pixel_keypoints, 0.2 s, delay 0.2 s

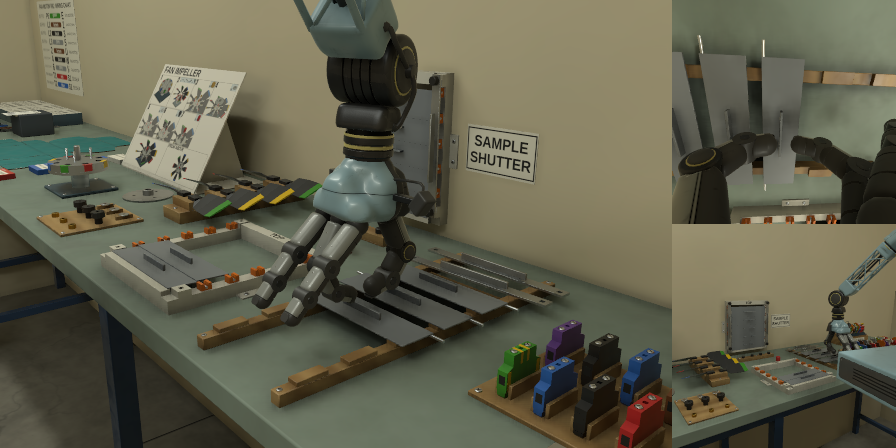R 30 90 838, -4 97 25, -78 12 -61, 16, tips 0 -21 158, 30 125 157, 0 18 161, -30 124 157. Camera 1225, 0 -96 -29

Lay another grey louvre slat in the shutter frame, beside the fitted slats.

R528489510530622504515629512t500505500i500500500m500494499r500500500
